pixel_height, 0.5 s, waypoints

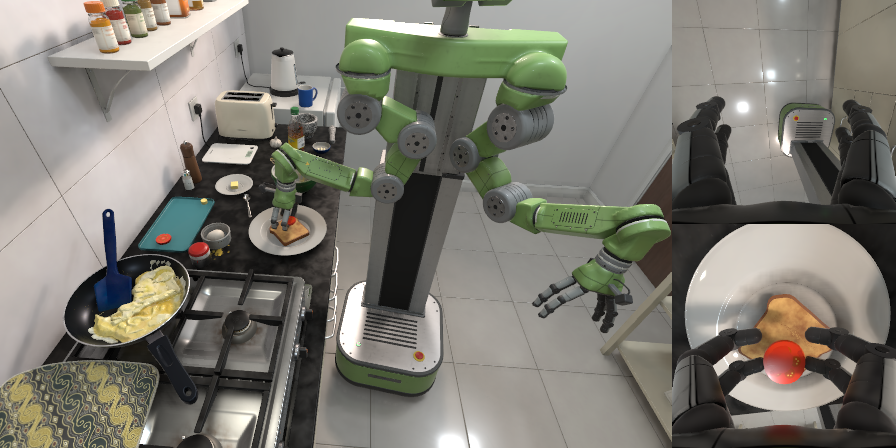R -158 799 949, -10 99 1, 22 1 98, 42, tips 19 -29 131, 18 29 130, -18 29 131, -18 -29 131. L 570 697 509, -20 97 -15, -98 -18 13, 126, tips 18 74 147, 18 -74 147, -18 -74 147, -18 74 147. Base. Camera 848, 2 65 76, 100 -2 0

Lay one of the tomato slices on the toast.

R286223043500500498501i500500500m500495499r500503499 L570314151500500500500 B500500500
